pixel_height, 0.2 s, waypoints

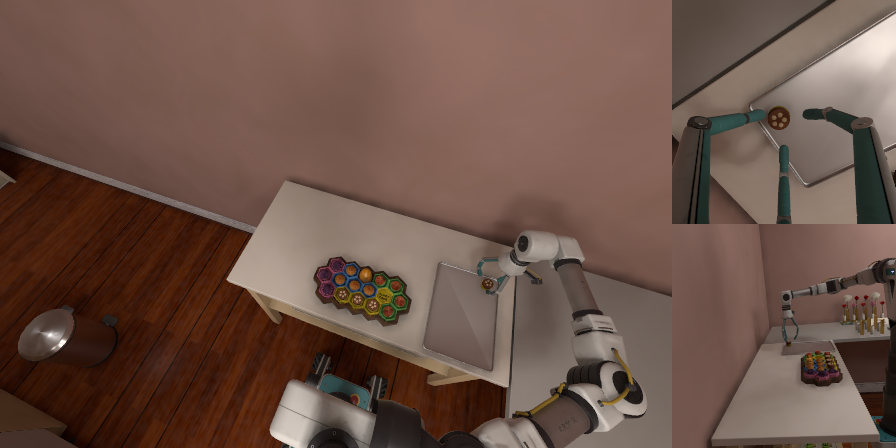R 555 1026 374, -1 100 -1, -99 -1 -16, 62, tips 0 -38 199, 33 19 200, -32 19 200. Base. Camera 1088, -1 85 52, 100 1 0

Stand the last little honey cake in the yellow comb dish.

R490280060501500499501t500500500i501501500m500500500 B500499500
